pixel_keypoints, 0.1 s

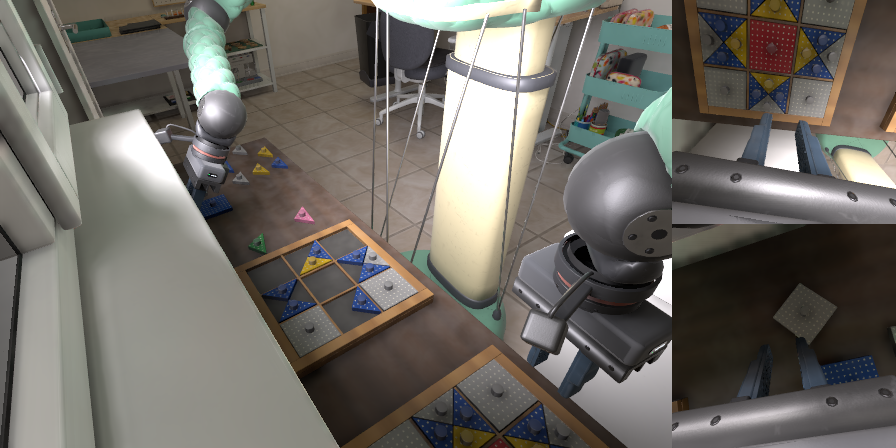R -300 -28 797, -43 85 32, -48 -51 72, 28. L 221 146 397, 7 79 61, -42 -53 73, 28. Base. Camera 502, -7 -79 -60

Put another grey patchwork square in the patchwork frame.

R359406534338490523333474521 L756590500 B500500500
